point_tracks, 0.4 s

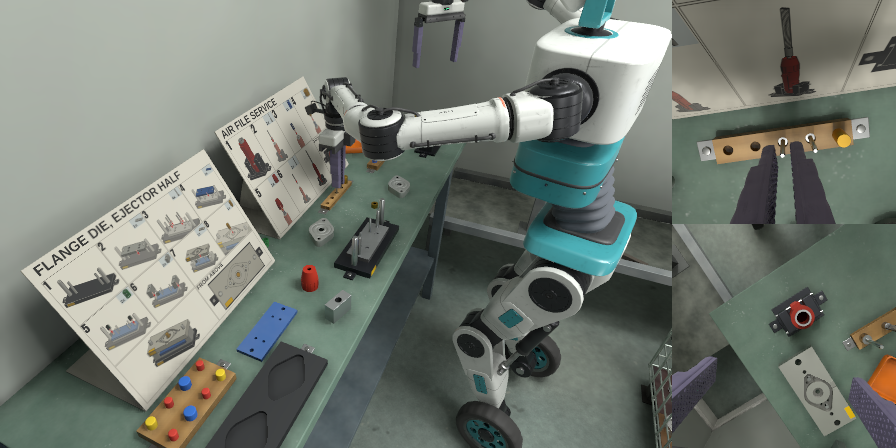R 310 -511 1409, 1 80 59, -91 25 -32, 128. L 6 -120 1267, 1 81 59, 43 -53 73, 14. Base. Camera 706, -1 -80 -59
0: (439.3, 17.9, 1.338)
1: (454.0, 56.2, 1.433)
2: (414.0, 62.4, 1.385)
10: (336.8, 141.1, 1.196)
11: (339.6, 177.5, 1.279)
12: (334.4, 183.1, 1.255)
base: (0.000, 0.000, 0.000)

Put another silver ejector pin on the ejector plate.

0: (439.3, 18.0, 1.338)
1: (454.0, 56.3, 1.433)
2: (414.0, 62.4, 1.385)
10: (336.8, 142.2, 1.197)
11: (338.5, 179.6, 1.275)
12: (335.5, 182.9, 1.261)
